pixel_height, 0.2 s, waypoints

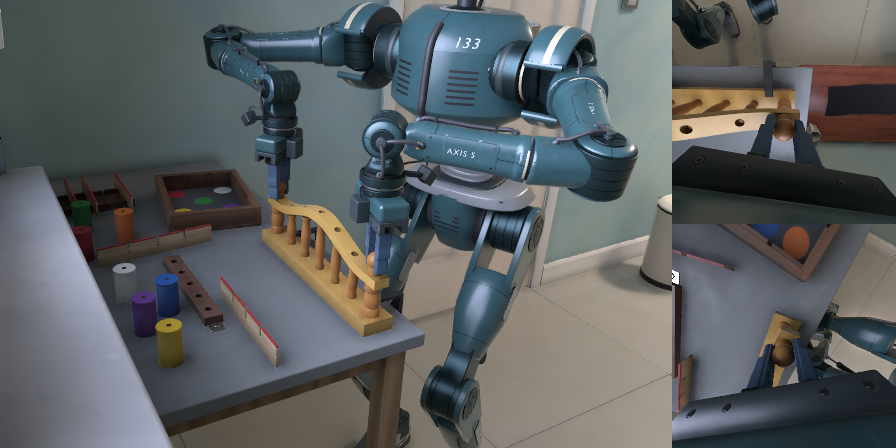R -94 471 1213, 0 100 -1, 43 1 90, 26. L 86 465 905, 1 100 2, 31 1 -95, 25. Base. Camera 586, 2 41 91, 100 -5 0

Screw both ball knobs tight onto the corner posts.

R278189115500520499494 L375261120500521500495 B500500500
